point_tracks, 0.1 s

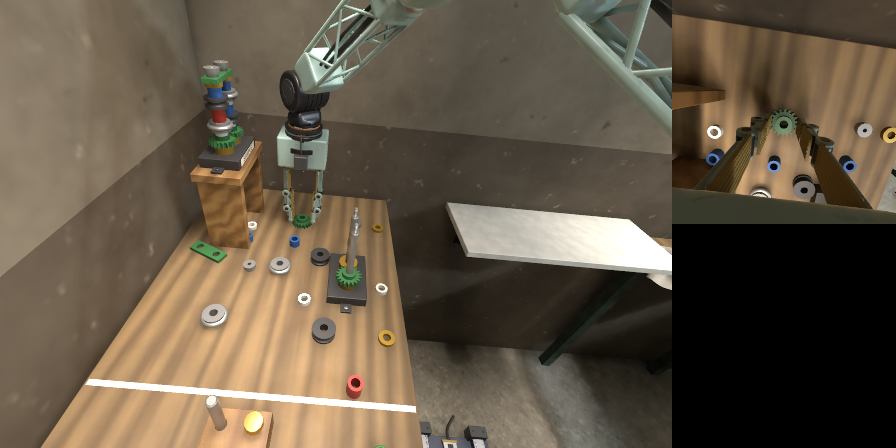R -97 -33 881, -8 78 62, 100 9 2, 50. Base. Camera 566, 8 -78 -62
0: (302.1, 175.5, 0.806)
1: (289.4, 210.5, 0.880)
2: (313.6, 212.8, 0.881)
base: (0.000, 0.000, 0.000)

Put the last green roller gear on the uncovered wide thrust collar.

0: (302.1, 175.6, 0.807)
1: (294.9, 211.1, 0.881)
2: (308.0, 212.4, 0.881)
